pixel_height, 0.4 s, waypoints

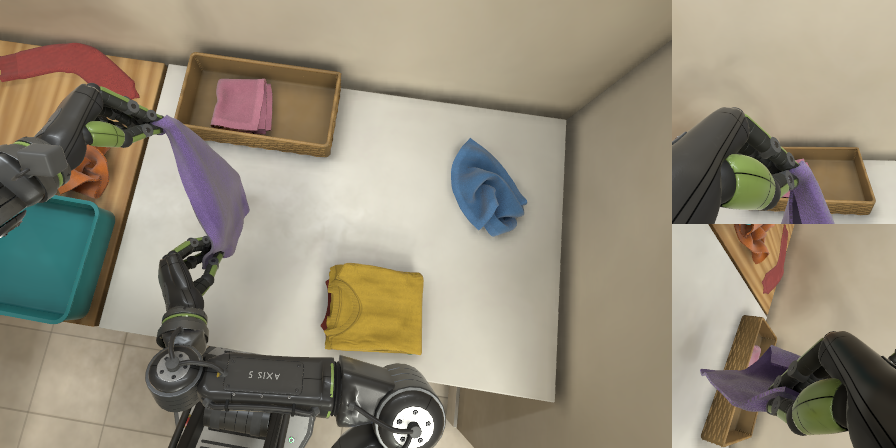R -211 632 69, 42 66 63, -83 0 55, 0, tips 17 41 125, 22 54 127, 4 50 126, -12 47 122, -27 49 109. L -255 476 230, 52 82 24, 21 15 -97, 0, tips 15 -44 124, 22 -53 126, 4 -48 126, -13 -46 122, -27 -49 109. Base. Camera 897, 0 98 19, 100 0 0

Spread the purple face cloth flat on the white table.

R216261274487492507500t506549466i495467482m502484490r500499500 L163128412500524506500t507455469i494532482m501514492r500500500l500500500 B500500500
